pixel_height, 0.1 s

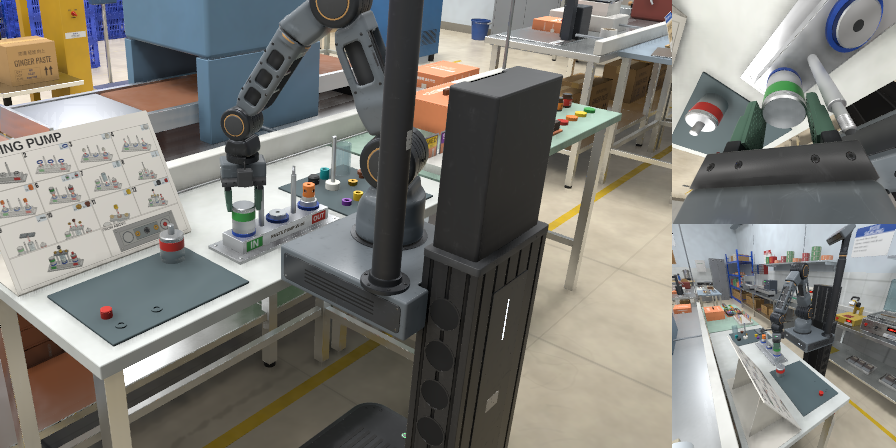R -183 624 1421, -1 100 0, 97 1 23, 52. Base. Camera 730, 2 43 90, 100 -4 0

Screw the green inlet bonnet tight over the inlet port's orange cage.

R242202106500503500493 B500500500
